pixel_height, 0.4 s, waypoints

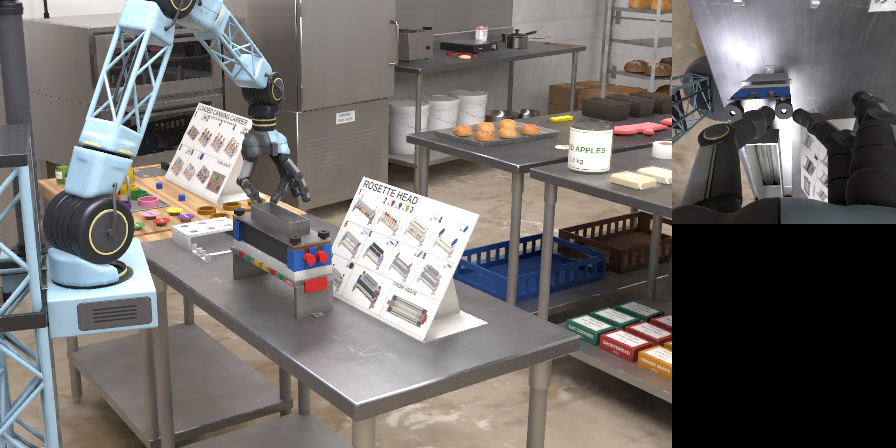R -178 631 2335, 0 100 0, 89 0 46, 23, tips 0 -24 175, 30 97 176, 0 22 177, -30 97 175. Base. Camera 841, 0 29 96, 100 0 0

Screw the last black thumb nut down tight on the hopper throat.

R264167286500500500530t500483500i500520488m500517500r500520488 B500500500
